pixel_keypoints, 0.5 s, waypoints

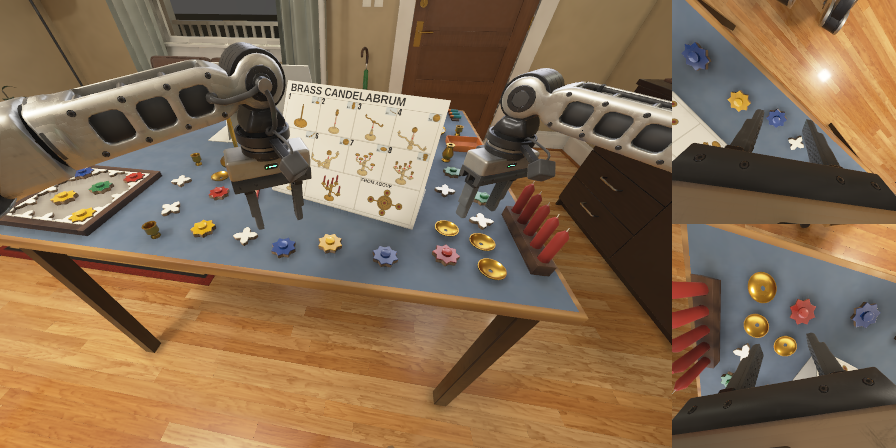R 283 -34 513, -1 74 67, -95 20 -23, 62. L -96 -14 434, 0 74 67, -93 25 -27, 55. Base. Camera 444, 0 -74 -67

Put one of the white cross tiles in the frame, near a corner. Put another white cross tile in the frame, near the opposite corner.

R673404734660463707641478697 L388415817388498755419475777
